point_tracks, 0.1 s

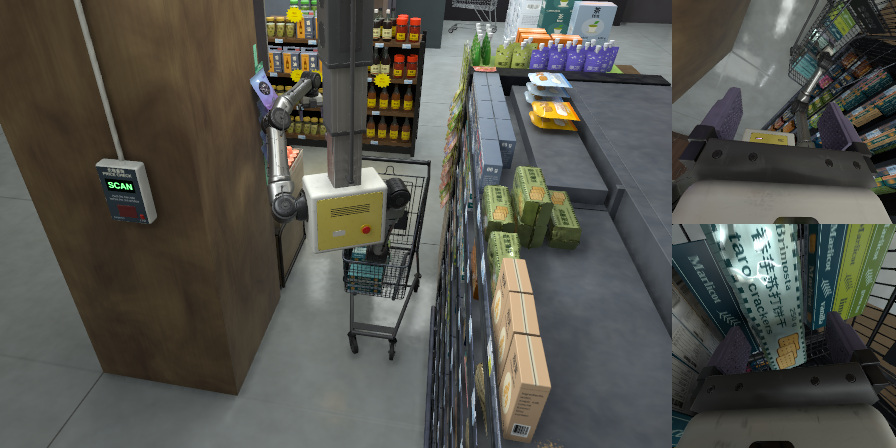R 206 143 2729, 5 60 80, 15 -80 59, 94. L -114 -512 2287, 1 83 56, 97 -15 21, 94. Base. Camera 2203, -1 -83 -55
0: (371.5, 236.0, 2.633)
1: (370.2, 256.6, 2.696)
2: (372.4, 240.0, 2.762)
10: (310.1, 90.3, 2.221)
11: (322.7, 114.0, 2.299)
12: (299.2, 116.4, 2.276)
base: (0.000, 0.000, 0.000)

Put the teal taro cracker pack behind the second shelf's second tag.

0: (371.4, 238.4, 2.642)
1: (370.1, 258.9, 2.705)
2: (372.2, 242.3, 2.772)
10: (310.0, 90.3, 2.221)
11: (322.6, 114.0, 2.299)
12: (299.2, 116.4, 2.276)
